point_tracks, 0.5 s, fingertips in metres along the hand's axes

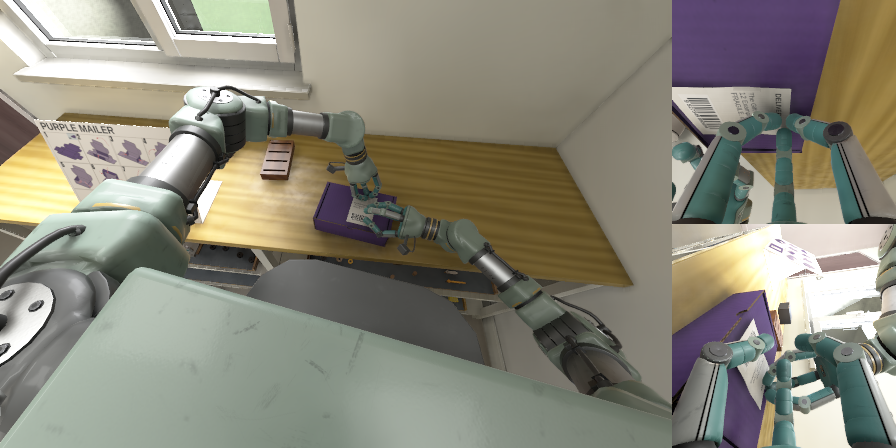R 96 -30 642, -92 -26 28, 15 -92 -37, 27, tips 0 -21 146, 18 11 147, -18 11 147. L 102 -95 720, 30 56 77, -22 -75 63, 7, tips 0 11 147, 11 -5 147, -10 -5 147. Base. Head 15 59. Camera 660, 0 -51 -86
0: (411.3, 223.5, 0.609)
1: (367.0, 219.9, 0.651)
2: (370.3, 204.7, 0.633)
3 thumb: (0.000, -0.021, 0.146)
4 index: (0.018, 0.011, 0.147)
5 middle: (-0.018, 0.011, 0.147)
10: (358.2, 165.1, 0.627)
11: (365.3, 190.6, 0.728)
12: (367.9, 196.1, 0.711)
13 thumb: (0.000, 0.011, 0.147)
14 index: (0.011, -0.005, 0.147)
15 middle: (-0.010, -0.005, 0.147)
base: (0.000, 0.000, 0.000)
head: (0.261, 1.032)

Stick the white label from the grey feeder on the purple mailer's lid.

0: (420.9, 223.4, 0.594)
1: (373.7, 225.1, 0.642)
2: (379.9, 198.6, 0.612)
3 thumb: (0.000, -0.038, 0.146)
4 index: (0.032, 0.019, 0.147)
5 middle: (-0.032, 0.019, 0.147)
10: (357.2, 164.7, 0.619)
11: (363.6, 189.3, 0.724)
12: (367.5, 197.7, 0.699)
13 thumb: (0.000, 0.022, 0.150)
14 index: (0.020, -0.009, 0.152)
head: (0.259, 1.032)
